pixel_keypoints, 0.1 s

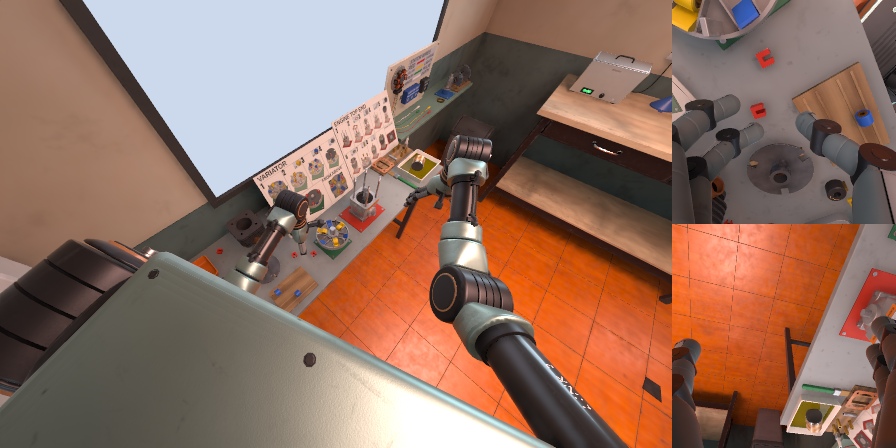R 300 -47 708, 2 48 88, -90 -38 22, 126, tips 0 -75 146, 12 74 147, -12 74 147. L -118 78 809, 1 56 83, 19 81 -56, 33, tips 0 18 145, 12 -41 146, -12 -23 146. Base. Camera 854, 0 -56 -83

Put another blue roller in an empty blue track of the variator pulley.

R609441499616489499571464500 L454519487457556485462533493t500500500i500500500m500500500 B500500500
